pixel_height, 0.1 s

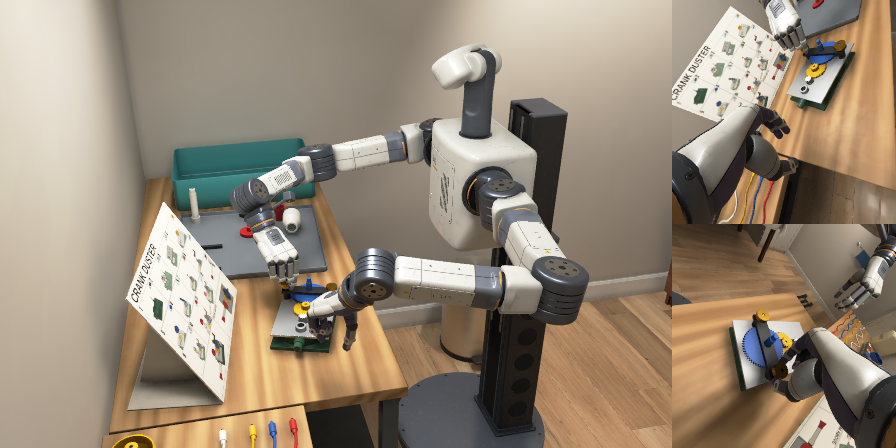R -139 839 1346, 1 100 -1, 65 -1 -76, 13, tips 15 26 124, 15 65 126, 6 43 74, -10 40 66, -21 39 60. L -20 794 1058, 0 100 0, 78 0 -63, 40, tips 15 -20 124, 23 -75 125, 6 -75 125, -10 -41 65, -22 -39 59. Base. Camera 926, -1 45 89, 100 2 0

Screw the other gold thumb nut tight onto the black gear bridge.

R285281087500500500487t501511497i502489496m500500497r500500497l500500498 L334338132500500500501t500500500i500500500m500500500r500500500l500500499
